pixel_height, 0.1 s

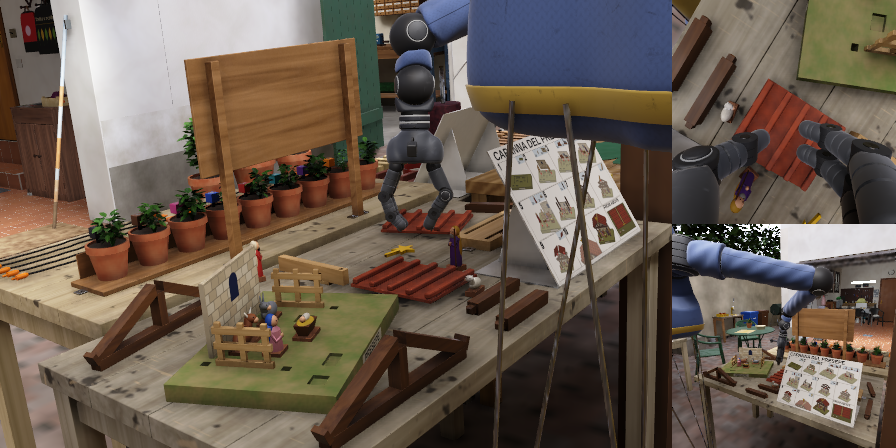R 121 405 1454, -7 99 -15, -97 -3 22, 32, tips 0 -28 177, 15 26 178, -15 26 178. Base. Camera 554, -2 26 96, 100 9 0

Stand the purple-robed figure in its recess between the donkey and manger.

R433209152496498500501t500501500i500500500m500500500 B500500500
